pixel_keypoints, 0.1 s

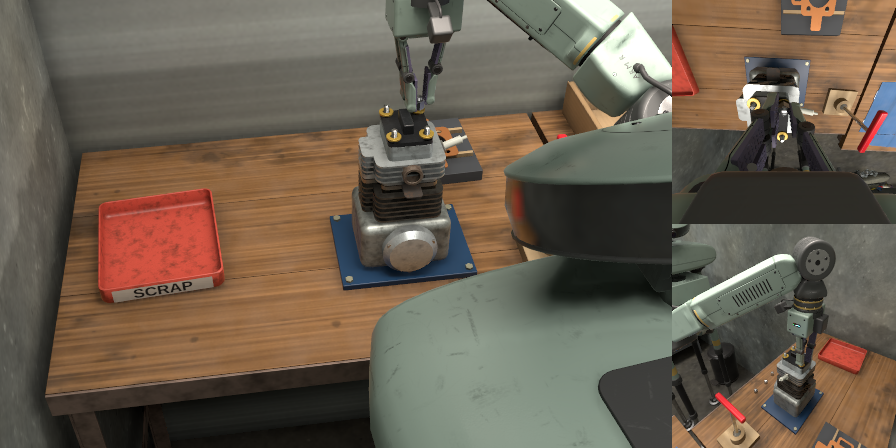R 107 -173 1096, 1 75 66, 98 -12 12, 13. Base. Camera 846, -2 -75 -66

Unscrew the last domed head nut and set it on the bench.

R585173500572303499591296502 B500500500
